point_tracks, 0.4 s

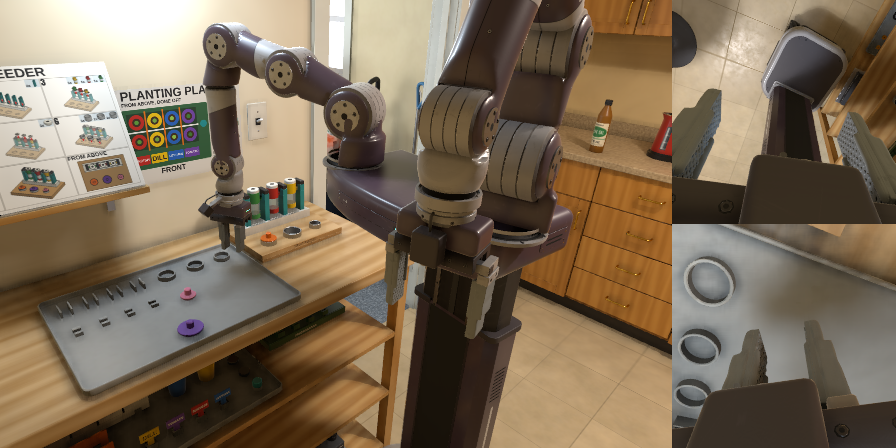R -272 55 1228, -4 91 42, 95 16 -27, 32. L 116 100 558, -2 90 43, -79 -28 54, 94. Base. Camera 1538, 3 -91 -42
0: (229.3, 201.9, 1.177)
1: (223.2, 242.3, 1.235)
2: (240.9, 245.7, 1.221)
10: (444.2, 214.8, 0.507)
11: (391.2, 289.2, 0.589)
12: (477.6, 324.6, 0.527)
base: (0.000, 0.000, 0.000)

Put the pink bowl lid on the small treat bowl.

0: (212.8, 210.8, 1.135)
1: (207.4, 252.2, 1.192)
2: (225.5, 255.8, 1.178)
10: (444.6, 214.2, 0.508)
11: (391.6, 288.6, 0.590)
12: (478.0, 323.9, 0.528)
